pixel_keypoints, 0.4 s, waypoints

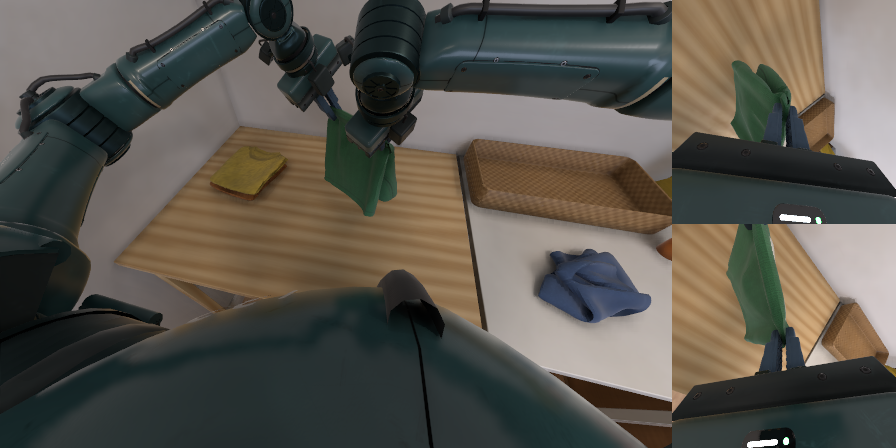R 85 -154 411, 19 3 98, 67 -74 -11, 7. L -5 -243 482, 43 24 87, 65 -75 -11, 8. Base. Head 14 53. Camera 1276, 0 -61 -79

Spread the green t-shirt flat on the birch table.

R550322522542375516549360517 L460263498496323502490335502
